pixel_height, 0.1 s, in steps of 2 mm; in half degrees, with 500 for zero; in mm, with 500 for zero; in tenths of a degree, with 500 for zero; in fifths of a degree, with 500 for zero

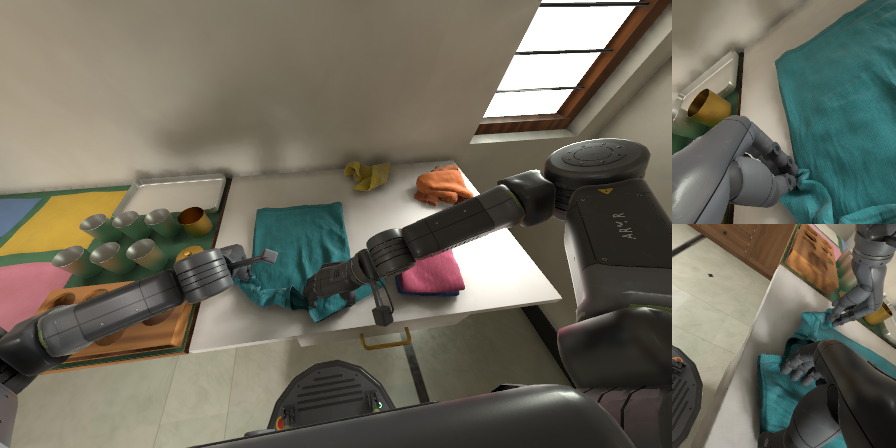R -7 534 199, 0 100 -2, -100 0 4, 70, tips 15 4 124, 21 89 126, 4 90 125, -13 90 122, -28 91 108. L -232 531 270, 1 100 -2, 34 -2 -94, 0, tips 14 -41 124, 22 -50 126, 5 -51 126, -12 -47 122, -28 -49 109. Base. Head -8 48. Camera 1380, 0 77 64, 100 -1 0

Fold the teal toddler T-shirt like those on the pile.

R331301423500500500501t500500500i500499500m500501500r500500500l500499500 L240272433500501500500t508458474i495526486m501516492r500500500l500500500 B500500500
